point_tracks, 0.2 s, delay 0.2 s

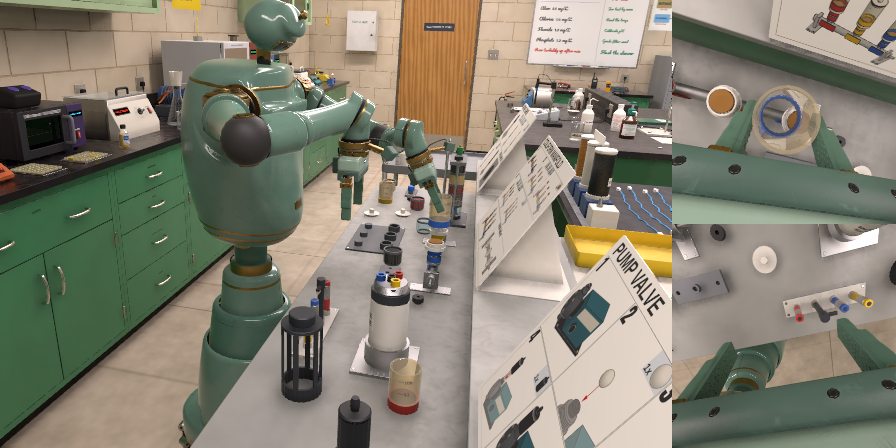R 37 -39 1223, -3 94 34, -25 32 -92, 110. L 281 -54 1465, 43 87 22, -18 33 -93, 56. Base. Camera 645, 3 -94 -33
0: (353.2, 153.3, 1.183)
1: (357.2, 197.6, 1.283)
2: (344.6, 214.4, 1.164)
10: (421.2, 163.4, 1.439)
11: (438.8, 207.4, 1.430)
12: (438.9, 199.0, 1.501)
base: (0.000, 0.000, 0.000)

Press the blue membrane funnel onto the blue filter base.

0: (353.1, 153.3, 1.183)
1: (357.1, 197.6, 1.283)
2: (344.5, 214.3, 1.164)
10: (419.2, 166.5, 1.409)
11: (436.3, 211.2, 1.401)
12: (437.9, 203.9, 1.462)
